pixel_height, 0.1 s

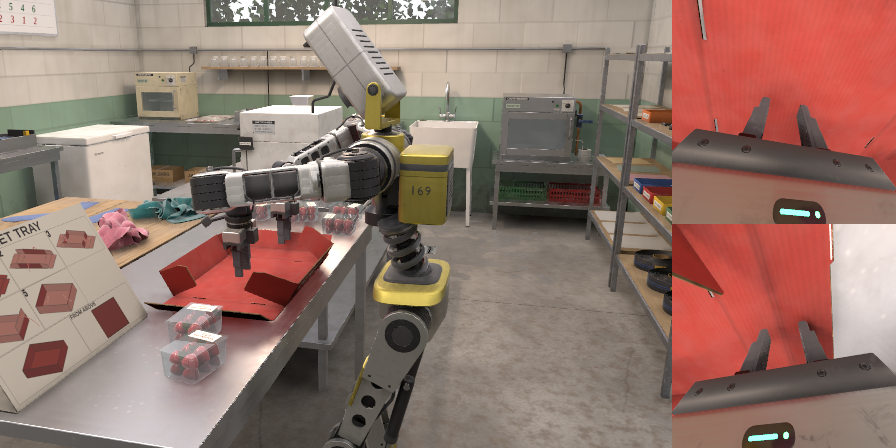R -161 542 1843, -1 100 -5, 27 5 96, 40. L -245 535 1536, 2 100 7, 26 -8 96, 39. Base. Camera 586, 0 26 97, 100 0 0

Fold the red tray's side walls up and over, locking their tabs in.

R283237043500500500500 L242270045495500502500 B500500500
